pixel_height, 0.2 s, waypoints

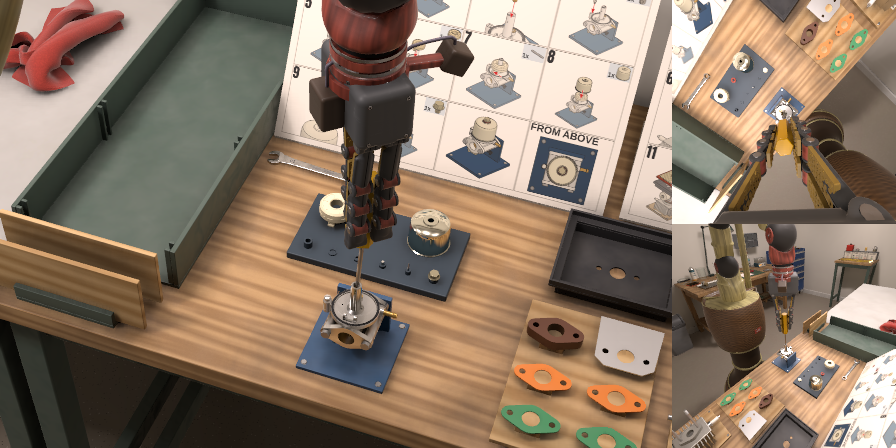R 38 747 745, 1 100 0, 37 0 -93, 21. Base. Camera 947, 1 71 70, 100 -2 0

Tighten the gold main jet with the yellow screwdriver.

R359215199500500500490 B500500500
